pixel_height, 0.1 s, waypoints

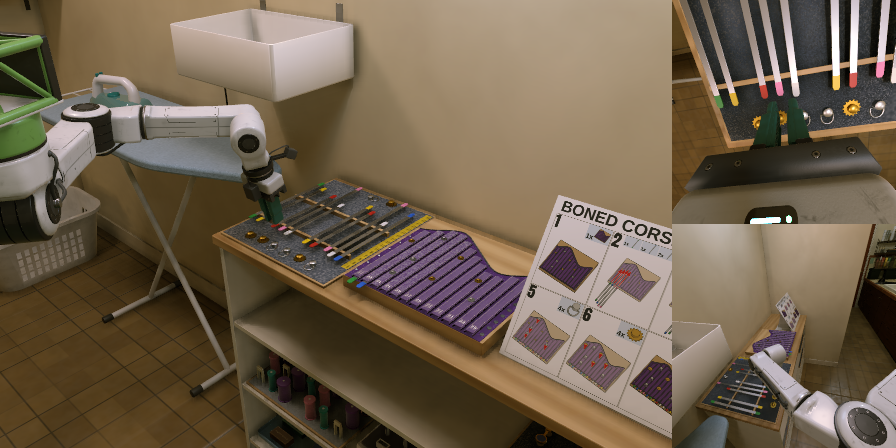R -167 684 1294, 16 97 17, 73 0 -68, 15. Base. Camera 752, -1 48 88, 100 3 0

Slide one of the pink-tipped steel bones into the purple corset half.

R272217061500500500500 B500500500
